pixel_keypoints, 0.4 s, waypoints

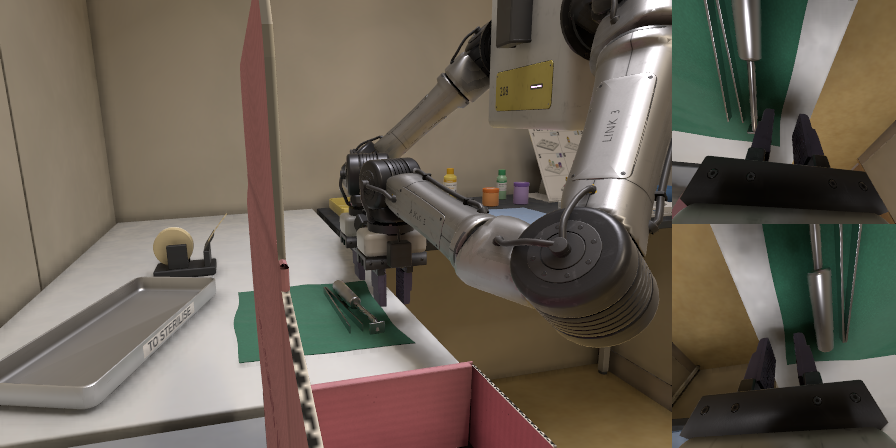R 61 82 871, 4 98 21, -98 8 -19, 26. L 86 109 747, 3 98 21, 98 -7 19, 26. Base. Camera 313, -3 -98 -21

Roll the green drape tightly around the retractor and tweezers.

R530495506 L552521508 B500500500
